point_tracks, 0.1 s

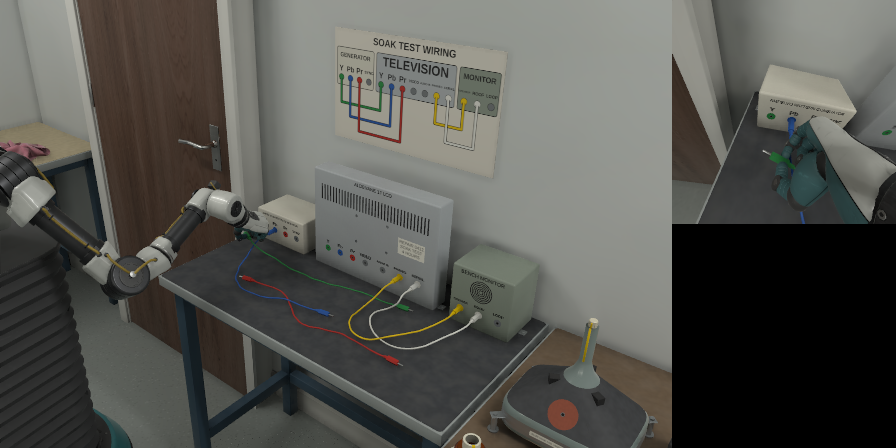R -254 43 1877, -22 66 71, 81 -28 51, 0, tips 19 35 106, 19 55 108, 7 45 63, -10 43 56, -22 41 51. Base. Camera 1703, 0 -90 -44
0: (253.4, 209.7, 1.791)
1: (244.8, 238.7, 1.872)
2: (251.0, 236.7, 1.882)
3: (0.019, 0.035, 0.106)
4: (0.019, 0.055, 0.108)
5: (0.007, 0.045, 0.063)
6: (-0.010, 0.043, 0.056)
7: (-0.022, 0.041, 0.051)
base: (0.000, 0.000, 0.000)

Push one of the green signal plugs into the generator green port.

0: (237.6, 205.3, 1.797)
1: (231.8, 234.0, 1.880)
2: (238.4, 232.6, 1.888)
3: (0.020, 0.054, 0.094)
4: (0.023, 0.036, 0.094)
6: (-0.010, 0.044, 0.056)
7: (-0.021, 0.041, 0.051)
